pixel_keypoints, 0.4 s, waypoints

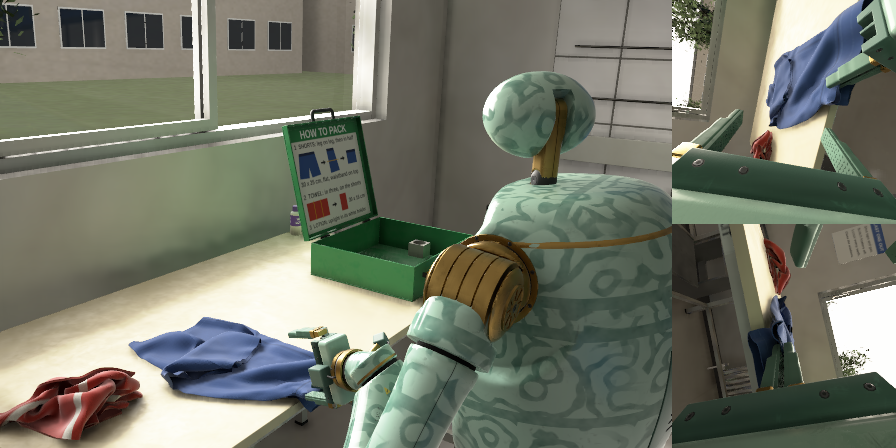R -36 326 1305, -98 -7 17, 3 -96 -26, 3. L -58 257 1193, -61 11 79, 26 96 6, 109. Base. Camera 684, 3 -96 -27

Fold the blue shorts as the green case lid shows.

R540752500481747499481736500 L518758509481781512471688503 B500500500
